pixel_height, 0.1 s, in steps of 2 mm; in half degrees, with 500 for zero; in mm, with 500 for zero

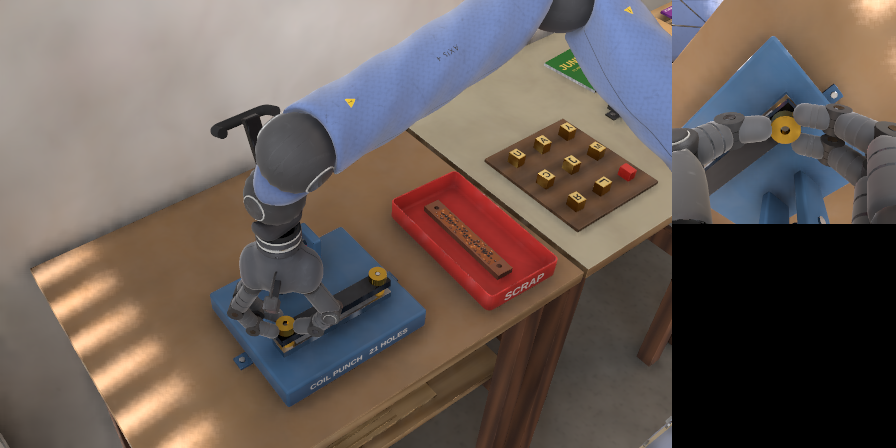R -79 896 682, 0 100 -1, -99 0 17, 17, tips 0 -22 159, 15 17 159, -15 18 160. Camera 1779, -1 71 71, 100 1 0

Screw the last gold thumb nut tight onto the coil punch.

R285328441500493500506t500497500i500504500m500505500
